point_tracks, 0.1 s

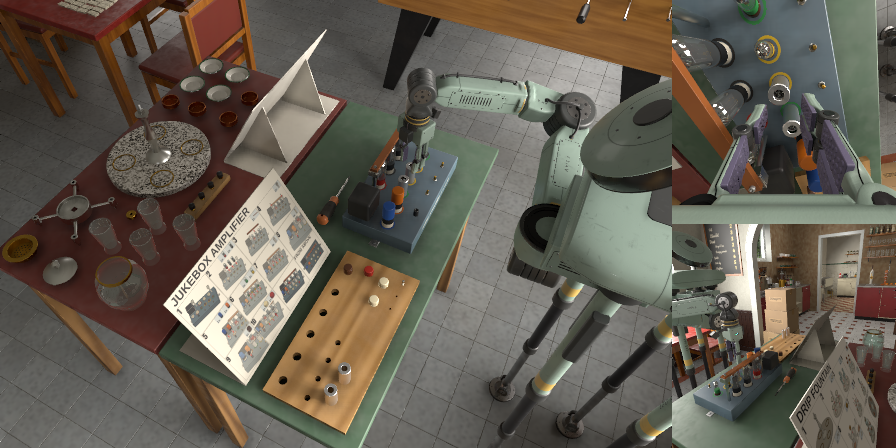R 206 -176 1458, 1 60 80, 68 58 -45, 38. Base. Camera 1189, -2 -61 -79
0: (414.9, 126.0, 1.362)
1: (402.3, 153.3, 1.471)
2: (418.1, 164.5, 1.445)
base: (0.000, 0.000, 0.000)

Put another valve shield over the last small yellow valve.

0: (411.0, 134.6, 1.322)
1: (398.2, 162.0, 1.431)
2: (414.6, 173.6, 1.405)
